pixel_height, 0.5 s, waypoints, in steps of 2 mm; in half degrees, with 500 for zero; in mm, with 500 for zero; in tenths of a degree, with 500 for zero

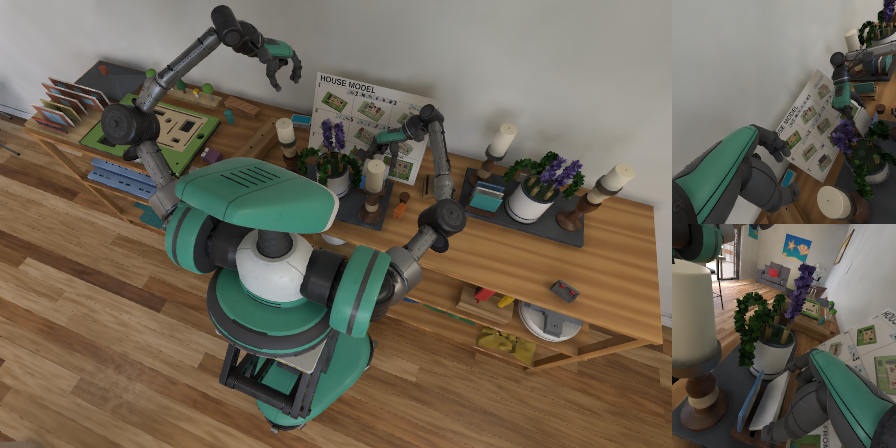R 117 891 733, -24 92 -31, -93 -13 34, 56, tips 15 -1 125, 15 95 127, 6 45 63, -10 43 56, -22 42 51. L -150 614 789, 2 100 3, -75 4 -66, 38, tips 15 -21 124, 24 -73 125, 6 -74 125, -10 -40 66, -22 -39 59. Base. Camera 1815, -2 87 49, 100 2 0

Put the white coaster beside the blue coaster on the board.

R377162458495500503484t500519501i501481501m500499500r500500500l501500500 L285081600t500500500i500500500m499501500r500500500l500500500 B500500500
